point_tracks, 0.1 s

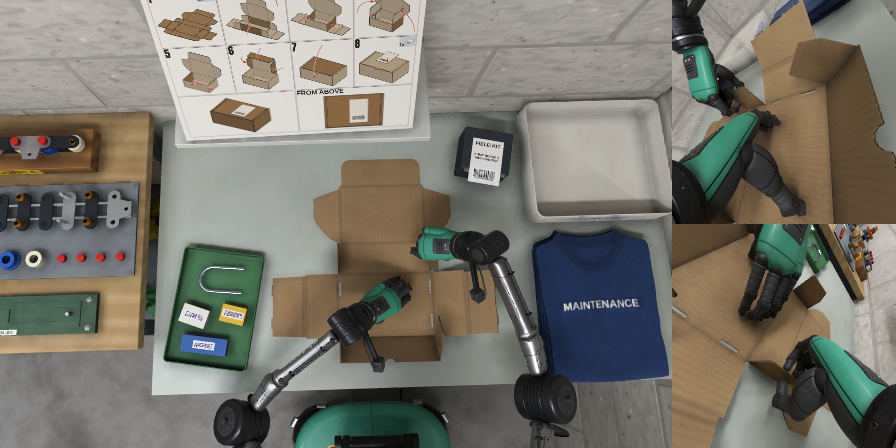R 236 61 1184, 16 -1 99, -99 0 16, 6, tips 18 31 106, 18 62 108, 6 43 74, -10 40 66, -22 39 60. L 117 207 1185, 0 19 98, -85 51 -10, 96, tips 11 20 118, 19 -112 119, 3 -117 117, -12 -117 116, -28 -114 95. Base. Camera 1211, 0 -20 -98
0: (433.7, 251.3, 1.065)
1: (437.1, 248.1, 1.181)
2: (426.1, 248.1, 1.186)
3: (0.018, 0.031, 0.106)
4: (0.018, 0.062, 0.108)
5: (0.006, 0.043, 0.074)
6: (-0.010, 0.040, 0.066)
7: (-0.022, 0.039, 0.060)
10: (388.0, 306.4, 1.067)
11: (362.7, 319.8, 1.179)
12: (402.6, 294.9, 1.191)
13: (0.011, 0.020, 0.118)
14: (0.019, -0.112, 0.119)
15: (0.003, -0.117, 0.117)
16: (-0.012, -0.117, 0.116)
17: (-0.028, -0.114, 0.095)
base: (0.000, 0.000, 0.000)

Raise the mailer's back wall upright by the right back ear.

0: (433.9, 250.3, 1.067)
1: (435.9, 247.4, 1.184)
2: (427.4, 247.3, 1.188)
3: (0.018, 0.035, 0.107)
4: (0.019, 0.057, 0.108)
5: (0.006, 0.044, 0.074)
6: (-0.010, 0.040, 0.067)
7: (-0.022, 0.039, 0.059)
10: (388.6, 306.0, 1.084)
11: (362.5, 320.8, 1.194)
12: (401.8, 296.3, 1.209)
13: (0.015, 0.014, 0.120)
14: (0.020, -0.110, 0.120)
15: (0.004, -0.116, 0.119)
16: (-0.013, -0.117, 0.116)
17: (-0.028, -0.114, 0.096)
